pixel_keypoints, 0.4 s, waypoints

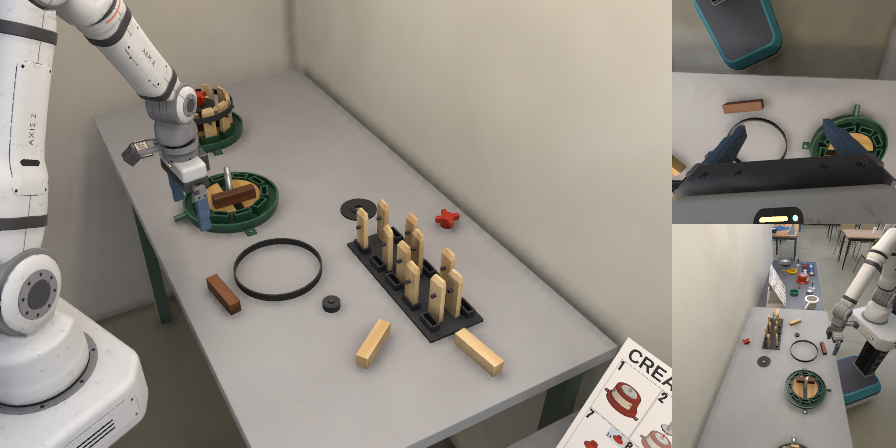R -276 -29 1289, 2 80 60, -56 -48 67, 110. Base. Camera 896, -2 -80 -60

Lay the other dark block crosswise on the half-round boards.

R376507492401610493369555492 B500500500
